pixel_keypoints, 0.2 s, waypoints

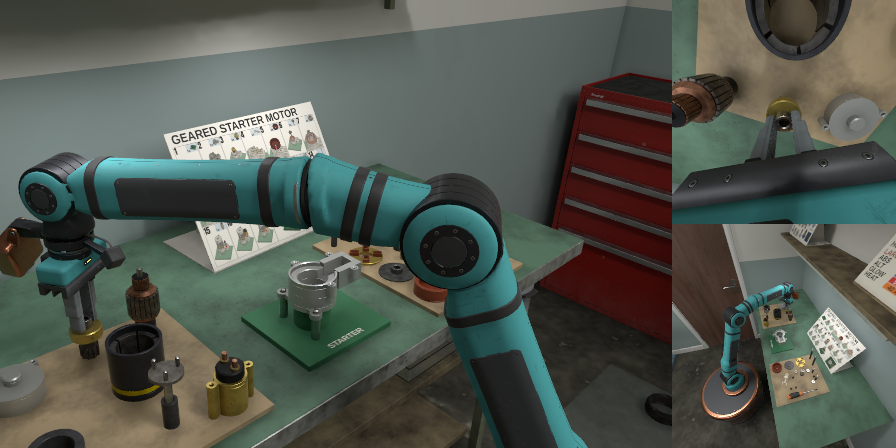R -399 149 961, -3 90 44, -22 42 -88, 21. Base. Camera 654, 4 -90 -44

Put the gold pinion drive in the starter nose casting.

R239502483256599478245614488 B500500500
